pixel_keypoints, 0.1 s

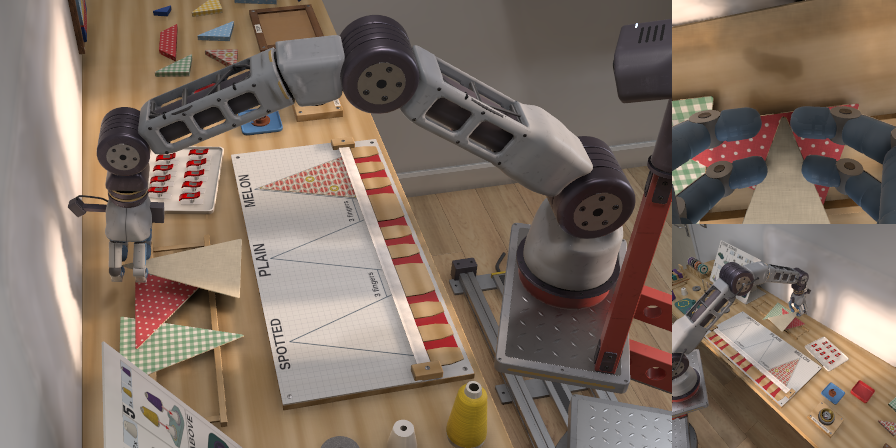R -331 70 1454, -10 76 65, -6 -65 75, 16, tips 18 -20 129, 18 12 128, -18 19 131, -18 -19 131. Base. Camera 1074, 1 -75 -66

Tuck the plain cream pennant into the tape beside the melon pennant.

R294476499302572499304547501t500499500i500501500m500494498r500506498 B500500500
